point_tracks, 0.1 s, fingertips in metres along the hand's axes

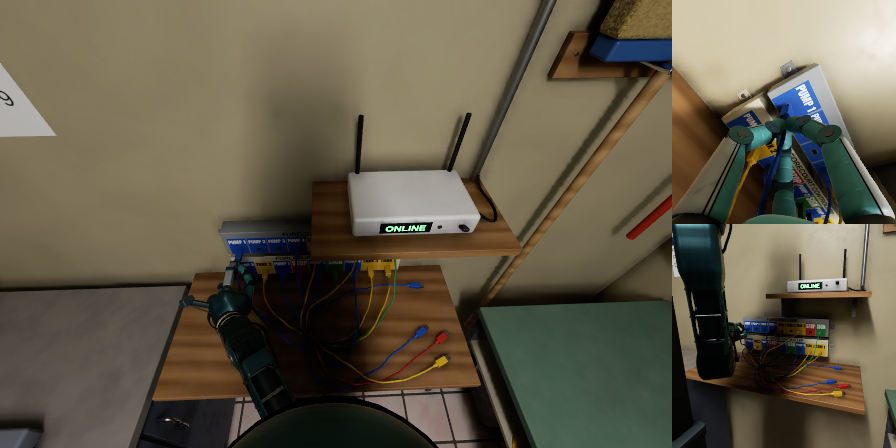R -256 115 746, -10 -66 74, 86 -44 -27, 0, tips 0 -6 153, 9 5 154, -6 4 153. Base. Camera 1678, 0 -68 -73
0: (228.2, 308.5, 0.657)
1: (233.3, 269.1, 0.749)
2: (239.2, 266.1, 0.743)
3 thumb: (0.000, -0.006, 0.153)
4 index: (0.009, 0.005, 0.154)
5 middle: (-0.006, 0.004, 0.153)
base: (0.000, 0.000, 0.000)

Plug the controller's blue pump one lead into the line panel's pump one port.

0: (228.3, 308.3, 0.658)
1: (233.4, 269.0, 0.749)
2: (239.3, 265.9, 0.744)
3 thumb: (0.000, -0.001, 0.147)
4 index: (-0.002, -0.001, 0.144)
5 middle: (0.002, -0.001, 0.145)
